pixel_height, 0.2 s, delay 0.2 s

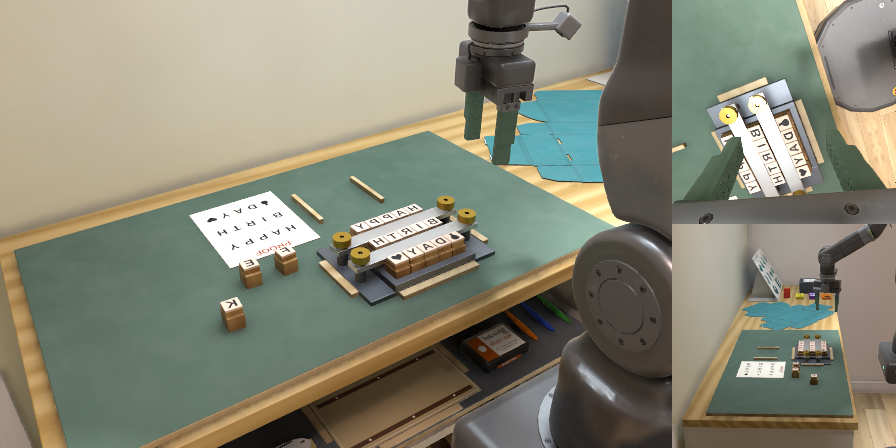R 185 334 737, 0 100 0, 26 0 -97, 70. Base. Camera 528, -2 52 85, 100 3 0

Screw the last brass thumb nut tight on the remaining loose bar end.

done
